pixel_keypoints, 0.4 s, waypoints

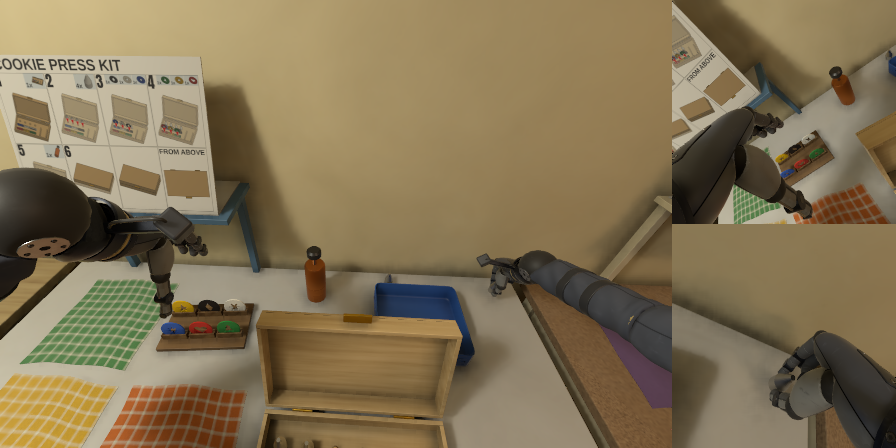R 450 181 822, 0 79 62, 28 -59 75, 9, tips 15 30 124, 15 63 126, 7 45 63, -10 42 56, -22 42 51. L -232 80 440, 0 79 62, -3 62 -79, 96, tips 15 12 123, 21 -106 124, 4 -106 125, -12 -107 122, -28 -104 102. Base. Head 1 38. Camera 688, 0 -79 -62

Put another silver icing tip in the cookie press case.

R688556398670609412668600405t502518494i503482493m500499501r500500500l500500500 L318481496330625497363537497 B500500500
